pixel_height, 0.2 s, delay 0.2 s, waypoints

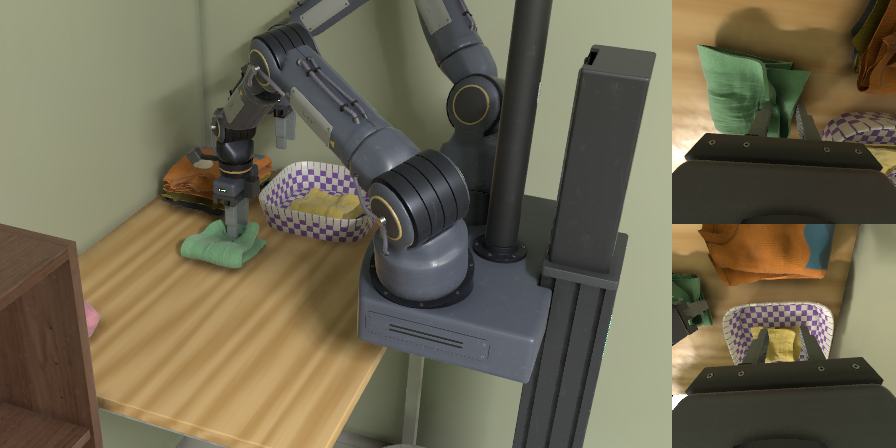R -87 709 1696, 0 100 0, 30 0 96, 44. L -176 827 1510, 0 100 0, 36 0 93, 36. Base. Camera 866, 1 48 88, 100 -3 0

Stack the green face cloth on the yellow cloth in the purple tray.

R287136157500503501500 L241222039501500500490 B500500501
